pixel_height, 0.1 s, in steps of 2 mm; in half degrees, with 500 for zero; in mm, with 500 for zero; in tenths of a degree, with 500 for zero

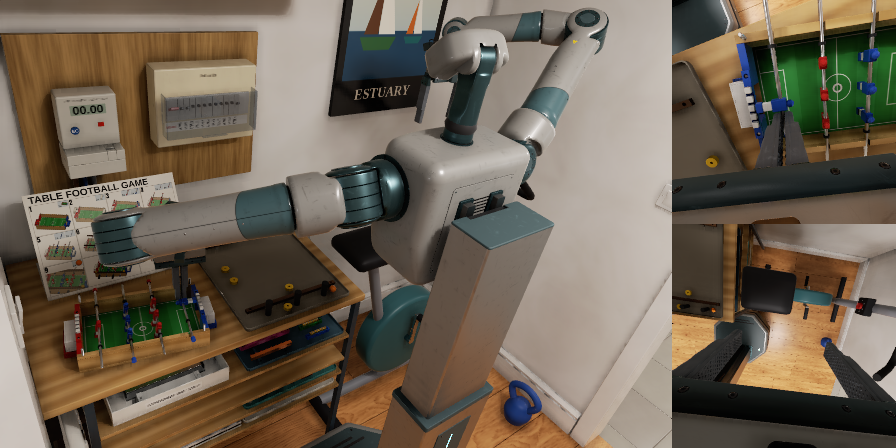R 387 527 1528, 0 100 0, 82 0 57, 128. L -303 976 1081, 0 100 0, -91 0 -42, 5. Base. Camera 1903, 7 53 84, 99 -14 0

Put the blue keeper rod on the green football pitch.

R434115688 L180293464500500500495 B500500500
